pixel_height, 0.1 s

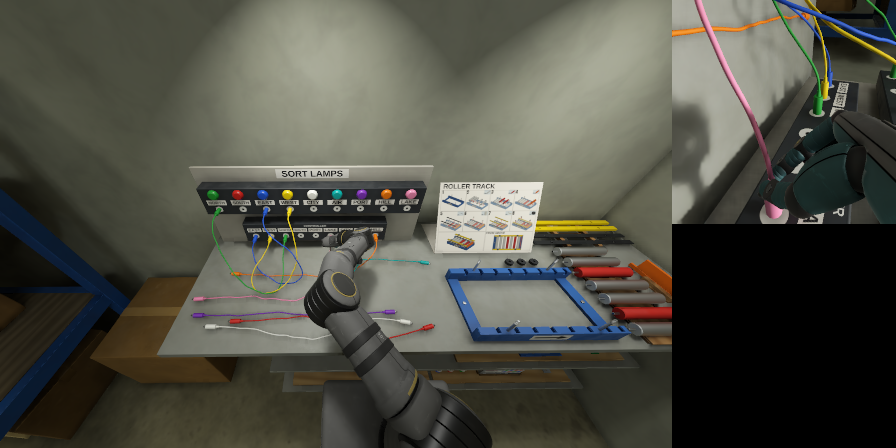R -21 651 626, -1 71 70, -100 0 -2, 0, tips 15 33 104, 14 47 105, 6 37 55. Base. Head 0 42. Camera 740, 0 66 75, 100 0 0

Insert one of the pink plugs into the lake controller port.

R330240089501501500501t500514494i502486494m500500498 B500500500
